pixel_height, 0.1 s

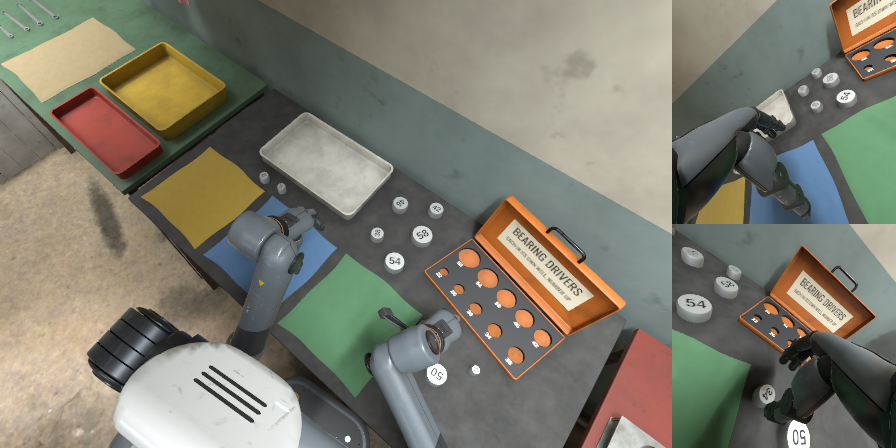R 222 903 210, 0 100 1, 83 -1 56, 62, tips 17 8 124, 27 85 125, 6 86 125, -13 40 67. L -76 804 390, 0 100 0, -54 0 -84, 96, tips 17 13 122, 29 -106 123, 6 -107 125, -18 -107 121. Base. Camera 977, 0 88 48, 100 0 0

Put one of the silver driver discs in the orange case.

R427334059500500500492t500501500i500499500m500498500r500500499 L302242173 B500500500
